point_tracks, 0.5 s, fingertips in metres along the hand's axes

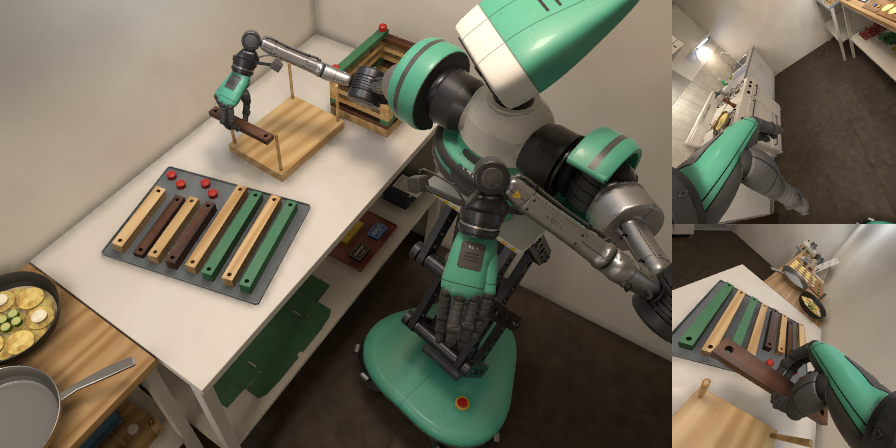R -265 -279 1589, 3 64 77, -60 62 -49, 25, tips 15 26 124, 24 66 125, 6 66 125, -10 43 56, -20 38 56. L 181 129 914, 4 64 77, 31 -74 60, 96, tips 15 12 123, 21 -106 124, 4 -106 125, -13 -107 122, -28 -104 102. Base. Camera 1244, -3 -63 -77
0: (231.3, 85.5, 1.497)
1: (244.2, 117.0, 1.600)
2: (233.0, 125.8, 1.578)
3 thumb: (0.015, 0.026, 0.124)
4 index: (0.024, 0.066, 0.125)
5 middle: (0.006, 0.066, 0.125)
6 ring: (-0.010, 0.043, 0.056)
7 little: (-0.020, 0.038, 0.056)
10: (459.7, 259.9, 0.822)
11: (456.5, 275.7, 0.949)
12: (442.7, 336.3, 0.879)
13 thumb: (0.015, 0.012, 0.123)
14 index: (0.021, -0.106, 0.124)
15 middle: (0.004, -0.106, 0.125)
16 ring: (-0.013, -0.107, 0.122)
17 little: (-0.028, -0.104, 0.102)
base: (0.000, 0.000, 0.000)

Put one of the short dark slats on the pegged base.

0: (235.2, 82.7, 1.504)
1: (245.6, 115.5, 1.604)
2: (238.4, 121.4, 1.589)
3 thumb: (0.018, 0.045, 0.119)
4 index: (0.023, 0.055, 0.122)
5 middle: (0.006, 0.058, 0.123)
6 ring: (-0.010, 0.042, 0.056)
7 little: (-0.019, 0.038, 0.057)
10: (459.8, 260.2, 0.822)
11: (456.6, 275.9, 0.949)
12: (442.8, 336.5, 0.879)
